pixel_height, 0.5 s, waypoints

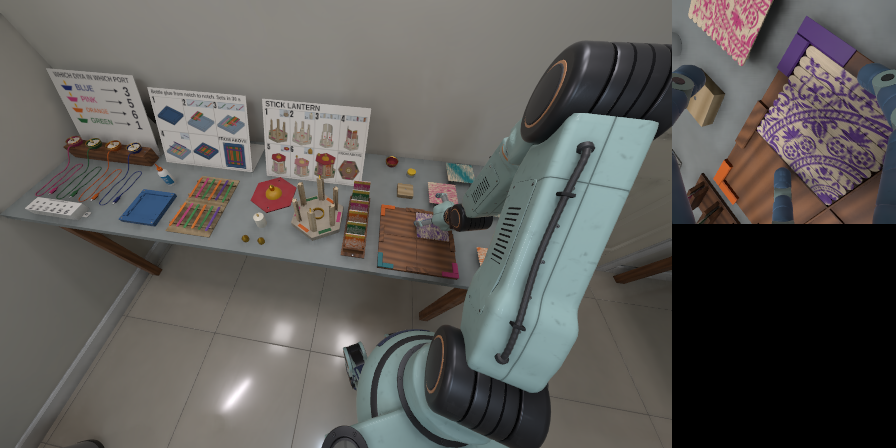R 364 671 472, 9 81 58, -12 59 -80, 128, tips 0 -73 146, 63 34 148, -63 34 147. Base. Camera 725, 0 84 54, 100 0 0

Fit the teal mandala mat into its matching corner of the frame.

R456204088503542516499t500500500i500502499m503500499 B500500500
